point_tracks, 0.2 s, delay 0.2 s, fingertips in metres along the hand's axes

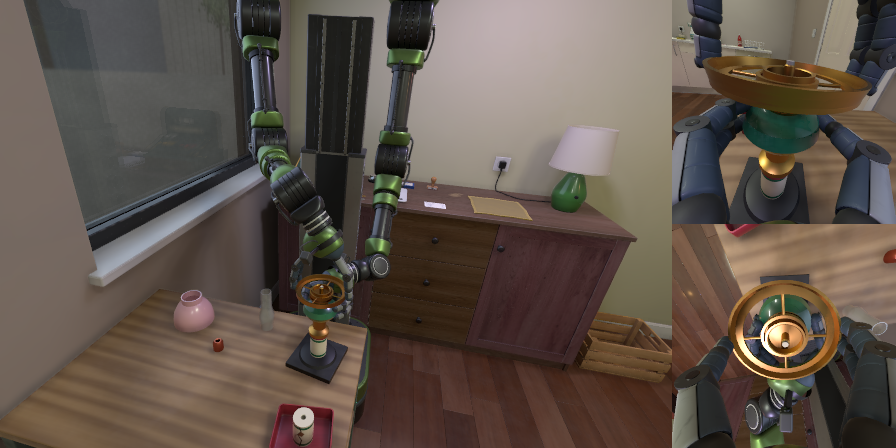R -32 145 756, -5 91 41, -93 -18 31, 113, tips 0 -66 147, 12 65 148, -12 65 147. L -37 194 782, -36 37 -85, -93 -23 29, 67, tips 0 42 145, 12 -39 146, -12 -44 146. Base. Camera 1420, 6 -91 -41
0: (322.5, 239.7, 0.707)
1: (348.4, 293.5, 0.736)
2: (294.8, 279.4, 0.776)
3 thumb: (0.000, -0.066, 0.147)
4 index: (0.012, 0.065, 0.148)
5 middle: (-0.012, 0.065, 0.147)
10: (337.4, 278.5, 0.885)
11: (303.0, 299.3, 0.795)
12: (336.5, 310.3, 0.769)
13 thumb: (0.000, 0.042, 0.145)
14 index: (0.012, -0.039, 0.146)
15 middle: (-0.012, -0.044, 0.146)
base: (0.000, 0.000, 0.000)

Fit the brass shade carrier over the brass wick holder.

0: (322.4, 243.6, 0.712)
1: (345.0, 296.2, 0.742)
2: (297.7, 283.6, 0.778)
3 thumb: (0.000, -0.056, 0.149)
4 index: (0.012, 0.057, 0.149)
5 middle: (-0.012, 0.056, 0.149)
10: (337.4, 278.3, 0.885)
11: (305.7, 300.0, 0.793)
12: (333.6, 309.1, 0.771)
13 thumb: (0.000, 0.001, 0.132)
14 index: (0.012, -0.010, 0.140)
15 middle: (-0.012, -0.007, 0.137)
